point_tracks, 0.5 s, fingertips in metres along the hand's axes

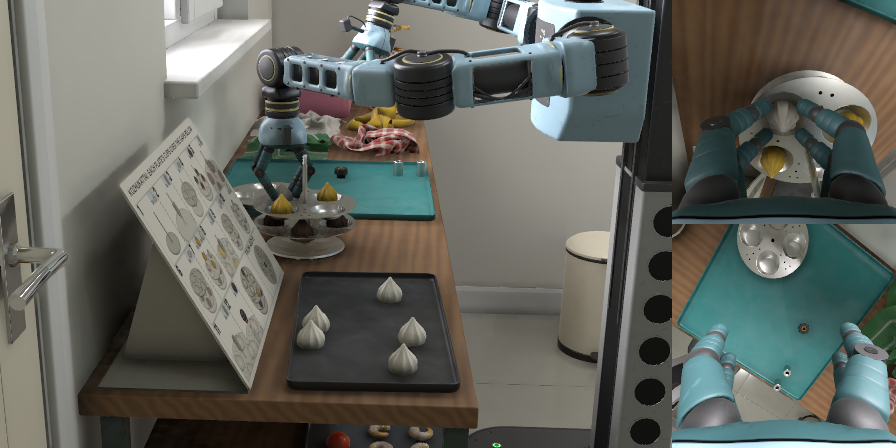R 49 -299 2103, -30 95 11, -53 -26 81, 112, tips 18 -66 131, 19 66 131, -19 66 132, -19 -66 131. L -96 -64 1753, -1 96 29, 98 -6 21, 25, tips 19 21 131, 19 -20 131, -19 -21 131, -19 21 131. Base. Camera 564, 1 -95 -30
0: (374.5, 31.7, 2.090)
1: (374.5, 89.8, 2.050)
2: (341.2, 80.9, 2.156)
3 thumb: (0.018, -0.066, 0.131)
4 index: (0.019, 0.066, 0.131)
5 middle: (-0.019, 0.066, 0.132)
6 ring: (-0.019, -0.066, 0.131)
10: (281.3, 122.3, 1.718)
11: (294.2, 187.1, 1.758)
12: (269.7, 188.4, 1.748)
13 thumb: (0.019, 0.021, 0.131)
14 index: (0.019, -0.020, 0.131)
15 middle: (-0.019, -0.021, 0.131)
16 ring: (-0.019, 0.021, 0.131)
base: (0.000, 0.000, 0.000)

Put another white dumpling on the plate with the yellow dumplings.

0: (374.5, 31.7, 2.090)
1: (374.4, 89.9, 2.050)
2: (341.2, 80.9, 2.156)
5 middle: (-0.019, 0.065, 0.132)
10: (281.0, 93.6, 1.702)
11: (294.1, 159.7, 1.742)
12: (269.0, 160.8, 1.733)
15 middle: (-0.019, -0.020, 0.131)
16 ring: (-0.019, 0.022, 0.131)
